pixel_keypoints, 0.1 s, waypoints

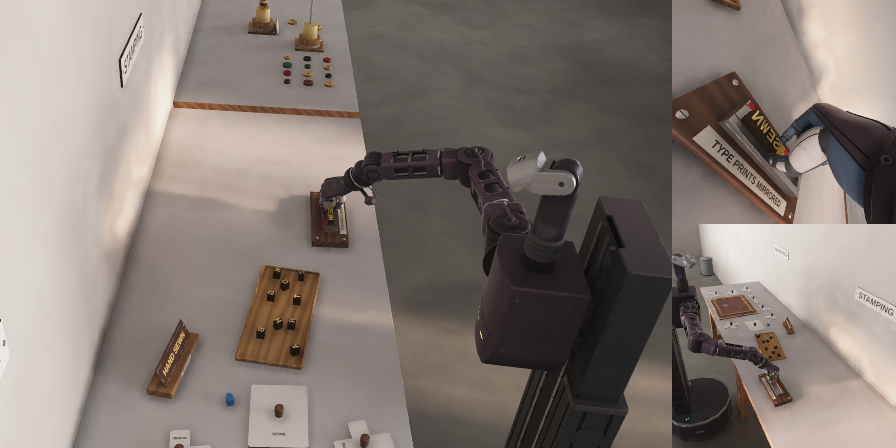R -17 -45 2030, -12 56 82, -99 -5 -11, 7, tips 12 25 104, 13 52 106, 6 37 55, -8 35 48, -18 35 44. Base. Camera 1983, 9 -81 -58

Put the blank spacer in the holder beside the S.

R499431497500471498486470497t500490500i499512500m500500502r500500501l500499501 B501500501
